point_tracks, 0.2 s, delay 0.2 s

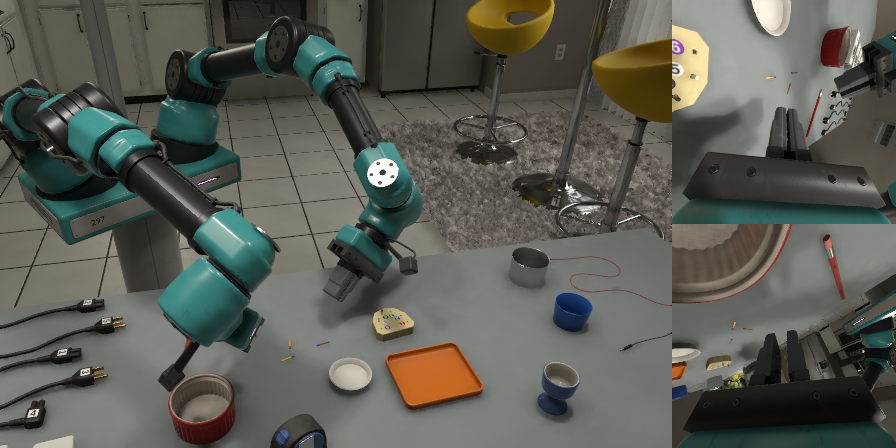R -153 156 830, 3 33 94, -90 -40 17, 12. L 0 112 926, -56 82 -15, -64 -54 -54, 1. Camera 1451, 1 -85 -53
0: (215.1, 312.4, 0.716)
1: (242.8, 330.8, 0.827)
2: (224.6, 321.7, 0.832)
10: (374.0, 231.5, 0.943)
11: (330.9, 286.6, 0.920)
12: (338.9, 292.6, 0.932)

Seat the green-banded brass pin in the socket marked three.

0: (266.4, 274.0, 0.737)
1: (289.3, 303.9, 0.842)
2: (268.7, 304.6, 0.843)
10: (379.1, 228.4, 0.976)
11: (345.0, 282.6, 0.927)
12: (347.4, 287.2, 0.944)
